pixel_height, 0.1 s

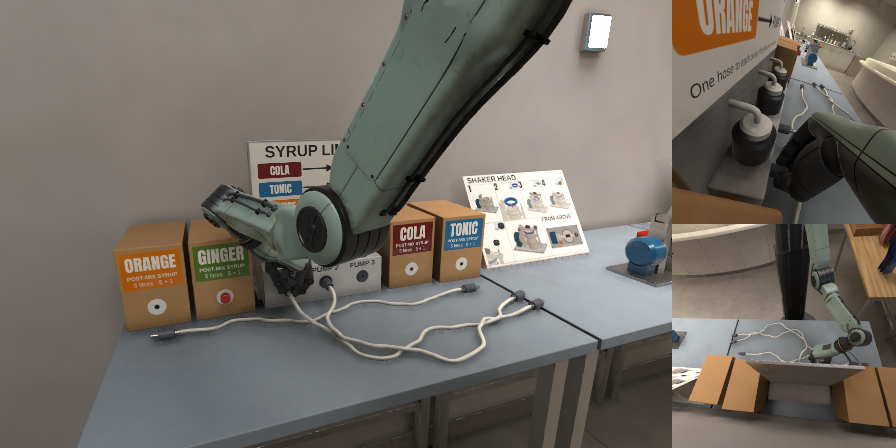R -118 374 831, -7 95 30, 99 4 13, 11, tips 16 41 148, 25 71 150, 6 72 150, -14 52 68. Base. Camera 438, 0 26 97, 100 1 0

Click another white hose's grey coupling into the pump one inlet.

R287286063499500500489t506532485i503482492m500486491r500499503 B500500500
